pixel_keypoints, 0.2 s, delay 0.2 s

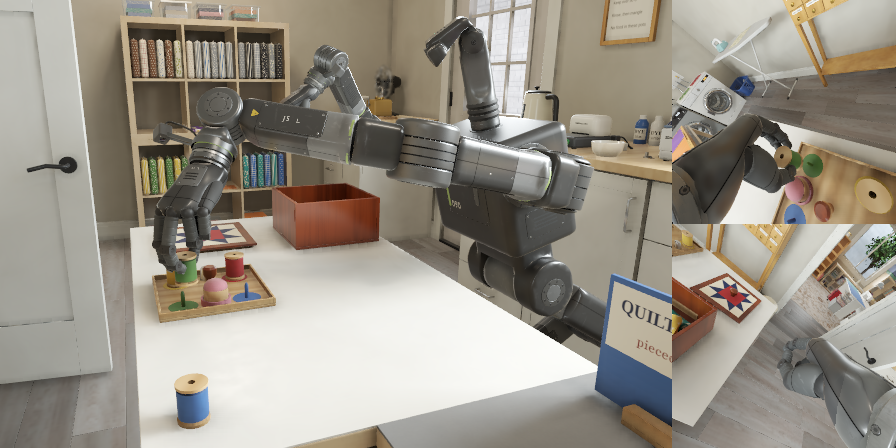R -107 -230 1403, -1 97 26, -93 9 -35, 0, tips 33 78 94, 29 110 121, 6 40 64, -10 37 59, -22 38 55. L -219 51 767, -1 97 26, 33 -24 91, 24, tips 15 -27 124, 24 -66 125, 6 -67 125, -10 -42 57, -22 -42 51. Base. Camera 328, 0 -97 -25

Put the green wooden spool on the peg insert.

R458299499t500500501i500500500m500500500r500500500l500500500 L341435516352551507340560524t501483495i499508498m500510496r499499499l500499499 B500500500
